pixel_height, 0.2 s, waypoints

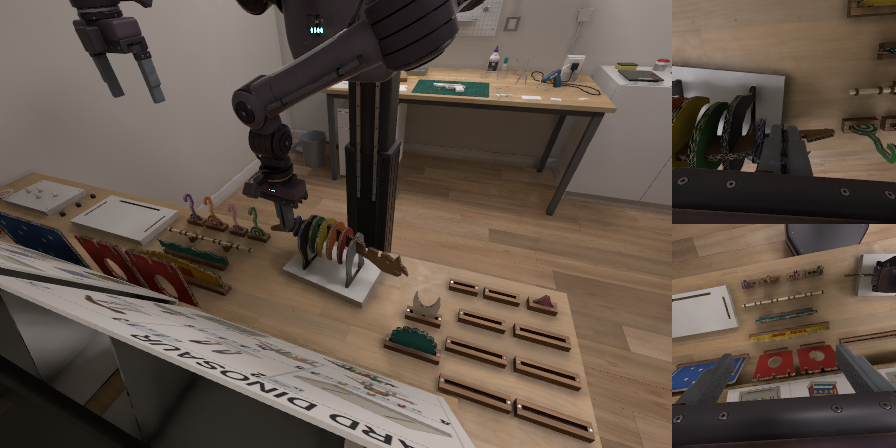R -397 162 620, 0 100 0, 90 0 -44, 110. L -138 452 560, 0 100 0, -87 0 50, 6. Base. Camera 586, -3 64 77, 100 5 0

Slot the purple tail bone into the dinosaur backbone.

R135092424500500500500 L286223132501500500494 B500500500
